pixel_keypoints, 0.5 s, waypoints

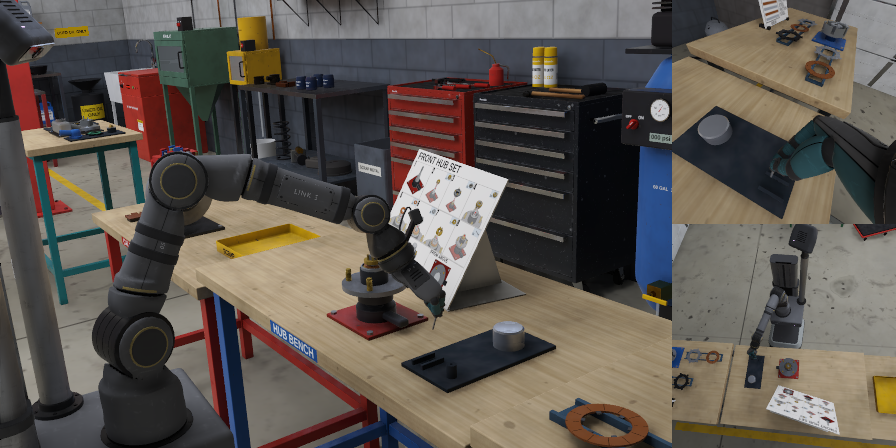R 176 151 1323, 31 65 69, 52 50 -69, 0, tips 13 34 105, 14 43 105, 5 37 53. Base. Camera 639, -7 -96 -28

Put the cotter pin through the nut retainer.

R581568538575578556581597562t502512496i502489495m500500500 B500500500
